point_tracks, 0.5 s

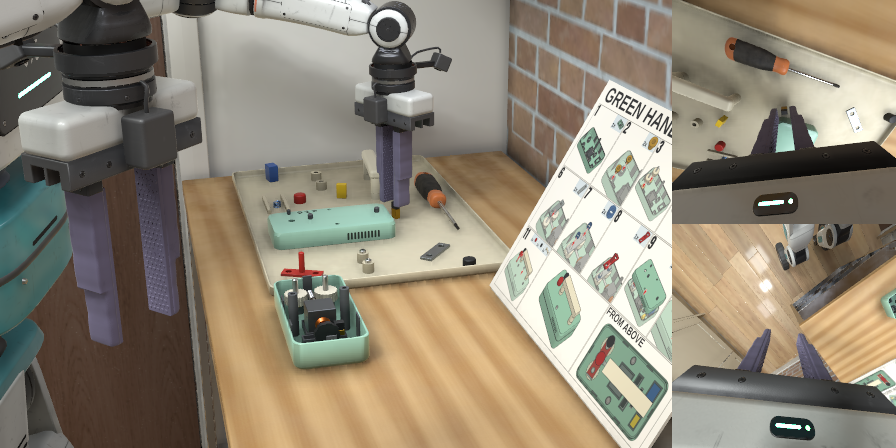R -151 66 788, 3 93 36, 57 -31 76, 49. L 89 -44 1595, 3 93 36, 60 27 -75, 22. Base. Camera 574, -3 -93 -36
0: (116.9, 157.8, 0.745)
1: (100.0, 328.1, 0.762)
2: (166.0, 293.8, 0.814)
10: (392.6, 117.8, 1.552)
11: (402.5, 197.7, 1.579)
12: (384.8, 191.0, 1.611)
base: (0.000, 0.000, 0.000)

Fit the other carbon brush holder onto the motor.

0: (116.3, 157.7, 0.744)
1: (99.5, 328.1, 0.761)
2: (165.6, 293.8, 0.813)
10: (393.3, 120.1, 1.553)
11: (398.8, 198.0, 1.589)
12: (390.4, 194.7, 1.604)
